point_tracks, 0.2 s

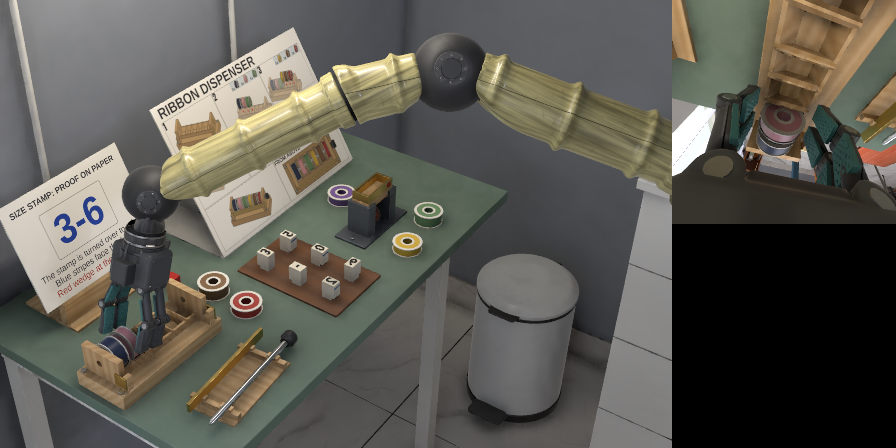R -323 168 1623, -19 93 32, 82 33 -47, 66. Camera 1153, 0 -81 -58
0: (140.4, 260.1, 1.585)
1: (110.8, 319.4, 1.644)
2: (150.2, 340.2, 1.603)

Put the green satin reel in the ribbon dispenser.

0: (138.2, 243.9, 1.563)
1: (109.0, 303.8, 1.625)
2: (151.3, 325.1, 1.584)
